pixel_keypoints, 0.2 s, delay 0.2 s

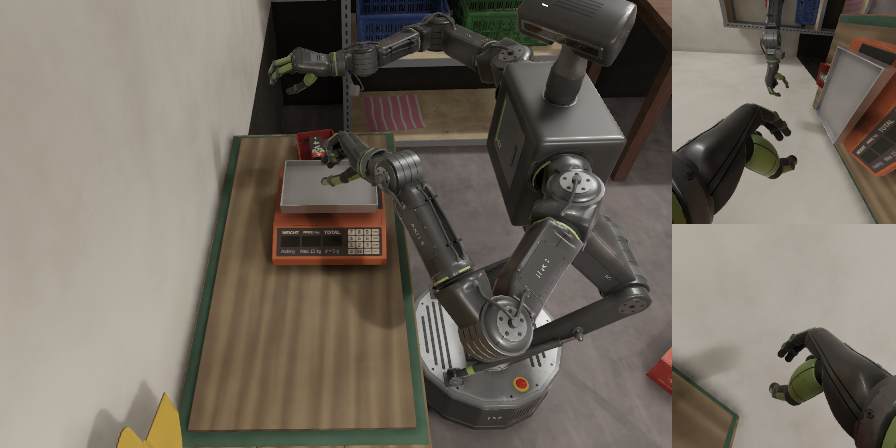R -141 -365 1360, -73 38 57, -68 -34 -65, 43, tips 15 18 124, 24 75 125, 7 76 125, -10 40 66, -22 40 59. L -15 -108 1052, -72 31 62, -9 85 -52, 31, tips 14 -23 124, 23 -70 125, 6 -70 125, -10 -40 66, -22 -39 59. Base. Camera 1012, -3 -66 -75

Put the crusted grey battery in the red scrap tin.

R478253500452298498438282501t500500500i500500500m500500500r500500500l501500500 L537384500490437498493403501t500500500i500500500m500500500r500499500l500500499 B500500500
